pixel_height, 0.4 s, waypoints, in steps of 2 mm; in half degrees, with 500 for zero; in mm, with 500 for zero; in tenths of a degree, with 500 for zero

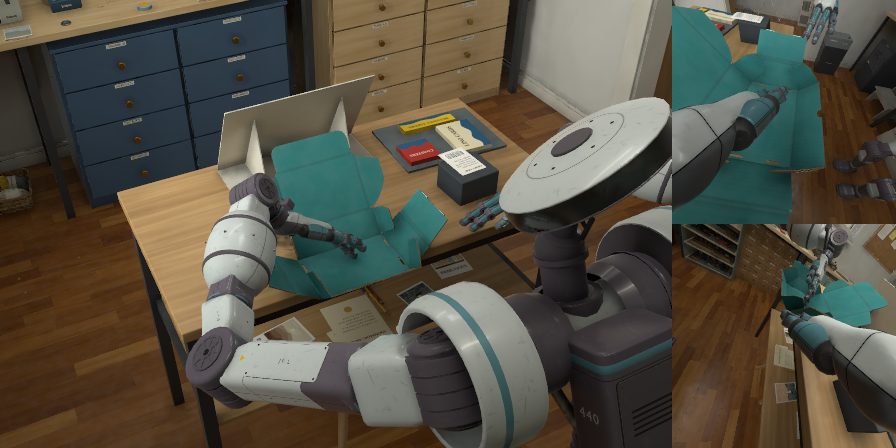R 408 1177 1462, 0 100 0, -99 0 -14, 35, tips 73 128 92, 38 177 119, 6 190 126. L -50 1196 1327, 28 79 -54, -67 -24 -70, 32, tips 73 -128 92, 38 -177 119, -4 -183 132. Base. Camera 2101, -2 62 78, 100 2 0

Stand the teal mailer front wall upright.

R529223473500508500499t501500499i501500500m500499500 L303268475494499504499t500500500i499501501m500499499 B500500500
